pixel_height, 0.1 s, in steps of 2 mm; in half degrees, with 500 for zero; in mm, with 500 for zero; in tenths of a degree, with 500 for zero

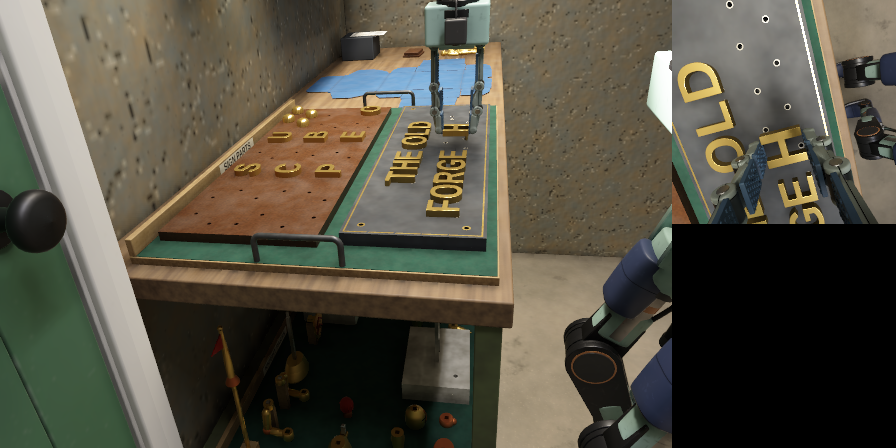R 174 277 884, -1 100 0, 97 1 -25, 41. Base. Camera 1202, -4 46 89, 100 9 0

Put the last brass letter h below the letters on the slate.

R455120461500500500487 B500500500
